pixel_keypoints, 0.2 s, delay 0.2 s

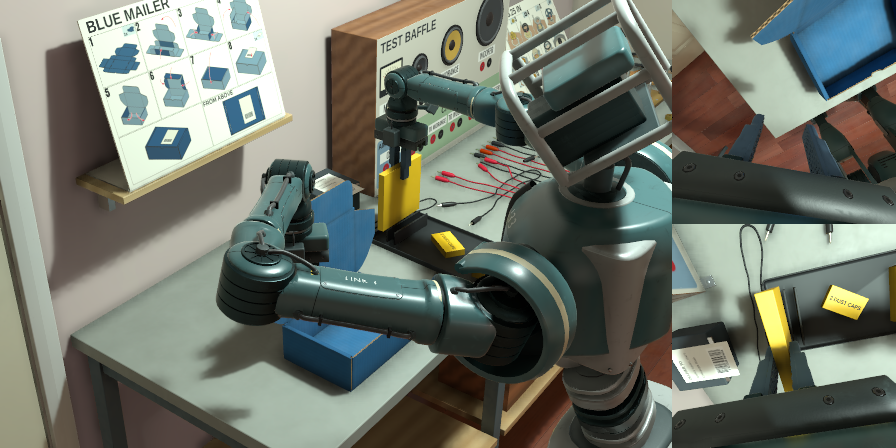R 141 -115 2021, 0 87 49, 76 31 -56, 16. L -68 116 1483, 0 87 49, 99 -6 10, 50. Base. Camera 1858, -1 -87 -50

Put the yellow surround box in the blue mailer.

R565316488558391487569395489 L455509500 B500500500
